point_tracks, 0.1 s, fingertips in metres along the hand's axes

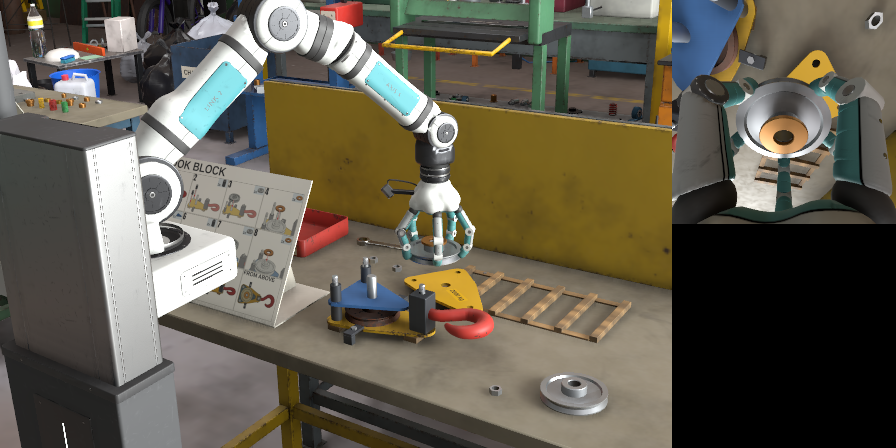R 201 51 1864, 3 94 35, 95 -14 28, 96, tips 0 -59 146, 54 -18 146, 33 44 146, -32 44 146, -53 -17 146. Base. Camera 833, -4 -93 -35
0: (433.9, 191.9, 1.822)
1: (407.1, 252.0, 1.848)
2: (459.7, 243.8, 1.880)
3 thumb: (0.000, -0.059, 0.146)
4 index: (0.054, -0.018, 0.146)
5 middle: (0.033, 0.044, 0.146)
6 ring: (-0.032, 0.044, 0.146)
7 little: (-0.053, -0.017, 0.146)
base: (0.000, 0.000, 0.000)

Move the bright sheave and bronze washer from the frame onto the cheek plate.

0: (446.3, 206.3, 1.851)
1: (423.1, 264.3, 1.883)
2: (469.3, 257.7, 1.904)
3 thumb: (0.000, -0.037, 0.142)
4 index: (0.017, -0.006, 0.135)
5 middle: (0.010, 0.014, 0.135)
6 ring: (-0.010, 0.015, 0.135)
7 little: (-0.018, -0.005, 0.136)
